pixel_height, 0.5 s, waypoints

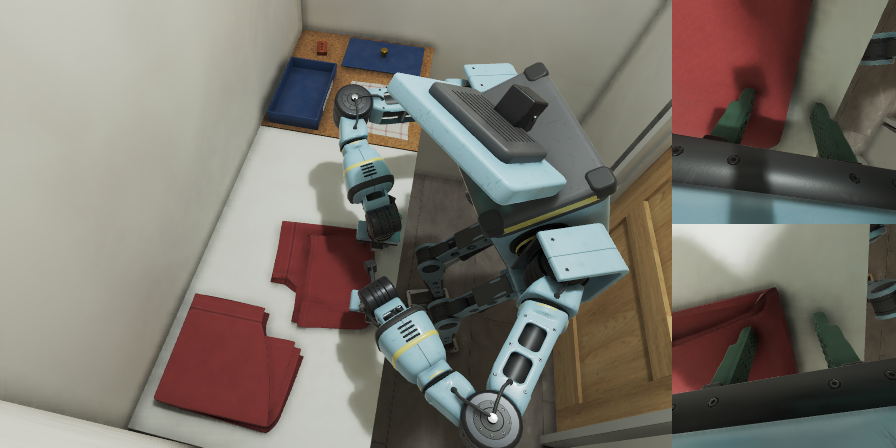R 114 1038 580, -1 96 27, 99 4 -11, 60. L 93 1037 381, -1 97 24, 99 4 -12, 59. Base. Camera 1059, 0 85 52, 100 0 0

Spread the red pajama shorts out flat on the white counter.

R374241019500500499499 L369307020500500499499 B493501503
